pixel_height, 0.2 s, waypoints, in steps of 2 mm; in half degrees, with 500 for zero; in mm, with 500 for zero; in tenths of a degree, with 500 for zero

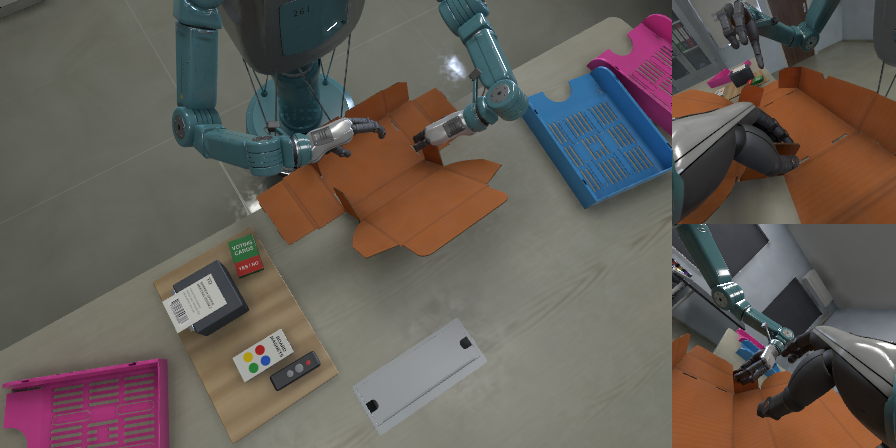R 57 818 479, 64 74 19, 71 -67 21, 78, tips 15 0 125, 21 93 126, 4 93 125. L 219 932 554, -23 93 28, 85 5 53, 14, tips 15 -32 125, 21 -61 126, 4 -60 126. Base. Camera 1744, 0 94 33, 100 0 0

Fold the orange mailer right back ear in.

R361141463500500500499t500500500i500500500m500500500 L423138406500500500490t500494500i500506500m500506500 B500500500
